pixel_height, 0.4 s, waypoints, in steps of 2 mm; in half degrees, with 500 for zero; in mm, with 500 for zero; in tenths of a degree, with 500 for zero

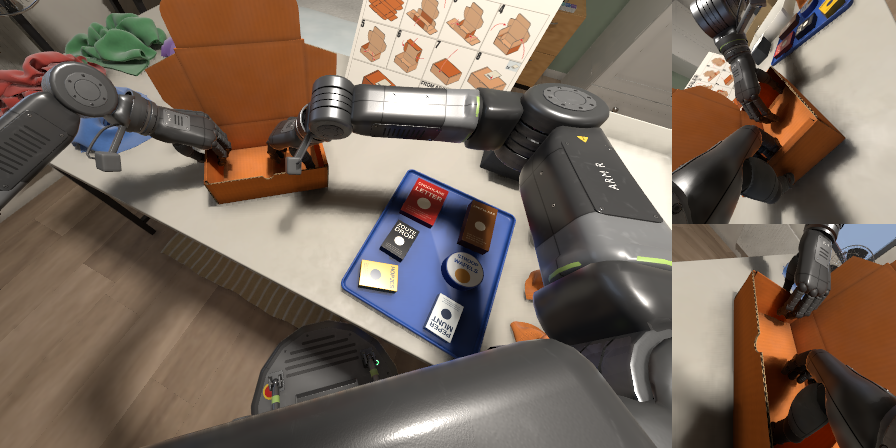R -81 440 394, 8 98 16, -90 0 44, 72, tips 15 3 125, 21 91 126, 4 90 126, -13 91 122, -27 91 108. L -260 424 385, -3 97 24, -98 1 -20, 7, tips 15 -38 123, 21 -60 125, 4 -60 125, -12 -59 122, -28 -57 109. Base. Camera 1244, 3 88 47, 100 -4 0

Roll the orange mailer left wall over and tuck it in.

R287137445498502500524t500485498i500515498m500516499r500515500l499512494 L213161409500500500493t499497499i500502499m500504498r499500500l500499500 B500500500
